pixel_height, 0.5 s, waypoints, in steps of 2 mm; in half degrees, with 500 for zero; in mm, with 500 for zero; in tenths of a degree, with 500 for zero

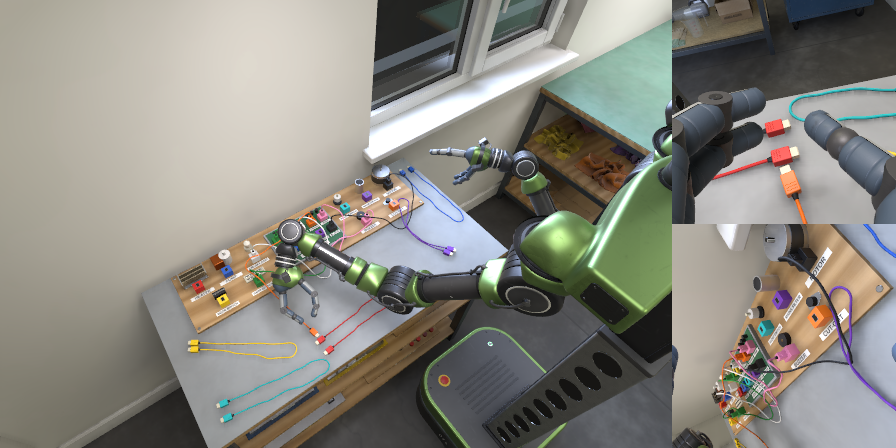R 344 969 973, -69 63 35, 64 76 -10, 126, tips 0 -75 146, 12 74 146, -12 74 146. L -101 1070 500, 47 42 -78, -88 24 -40, 24, tips 0 21 146, 12 -19 147, -12 -20 147. Base. Camera 1995, -1 79 61, 100 2 0

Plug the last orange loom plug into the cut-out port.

R445165513t500500500i500500500m500500500 L310328408500490500500t500500500i500500500m500500500 B500500500
